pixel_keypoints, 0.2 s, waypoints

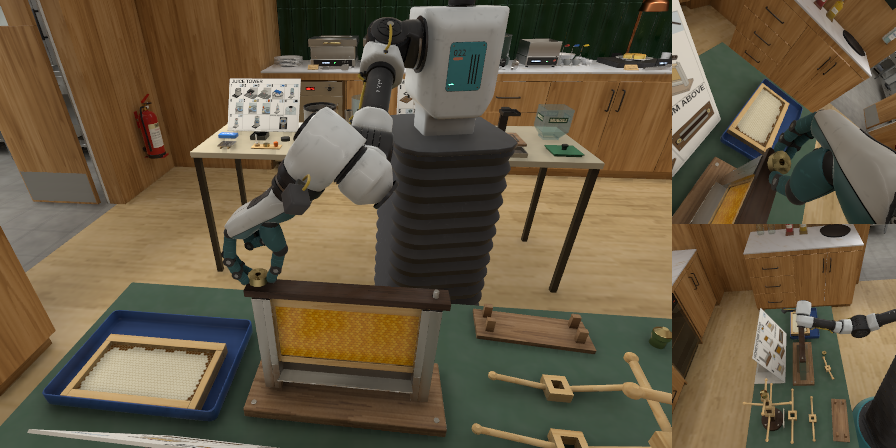R -114 74 566, 1 87 50, -99 -5 11, 22, tips 15 29 124, 24 66 125, 6 66 125, -10 41 57, -22 41 51. Base. Camera 599, -2 -86 -50

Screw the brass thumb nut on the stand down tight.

R411464502431572503414571500t502516495i499492498m500493498r500502499l500500500 B500499500
